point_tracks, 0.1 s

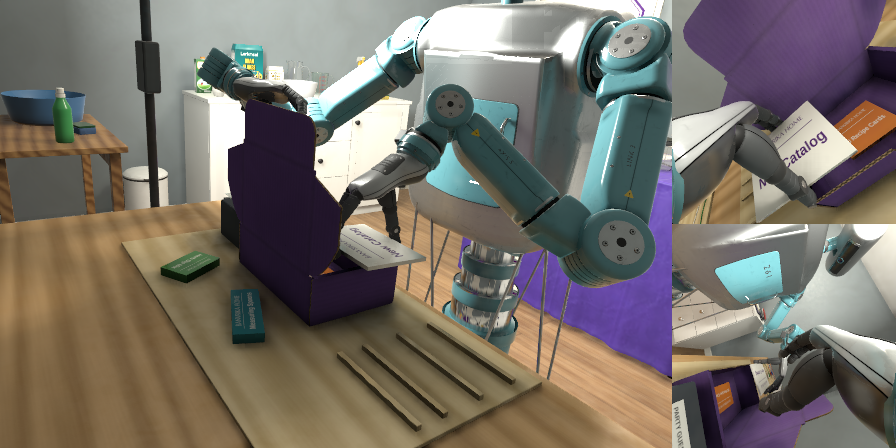R -100 -166 910, 21 92 -34, 87 -34 -37, 70, tips 15 5 125, 21 89 126, 4 89 125. L 41 28 722, -13 94 30, 82 -7 57, 96, tips 15 14 122, 22 -105 124, 4 -104 125. Base. Camera 383, 8 -94 -34
0: (270.2, 80.0, 0.951)
1: (261.3, 142.7, 0.927)
2: (301.4, 123.1, 0.894)
3: (0.015, 0.005, 0.125)
4: (0.021, 0.089, 0.126)
5: (0.004, 0.089, 0.125)
10: (375.9, 161.5, 0.686)
11: (392.8, 238.5, 0.755)
12: (330.4, 245.5, 0.689)
13: (0.015, 0.014, 0.122)
14: (0.022, -0.105, 0.124)
15: (0.004, -0.104, 0.125)
base: (0.000, 0.000, 0.000)

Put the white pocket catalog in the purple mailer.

0: (270.3, 79.9, 0.951)
1: (261.4, 142.7, 0.927)
2: (301.6, 123.0, 0.894)
3: (0.015, 0.004, 0.125)
4: (0.021, 0.090, 0.126)
10: (351.7, 154.9, 0.720)
11: (368.1, 229.4, 0.787)
12: (310.0, 234.6, 0.725)
13: (0.015, 0.005, 0.125)
14: (0.022, -0.102, 0.125)
15: (0.004, -0.099, 0.125)
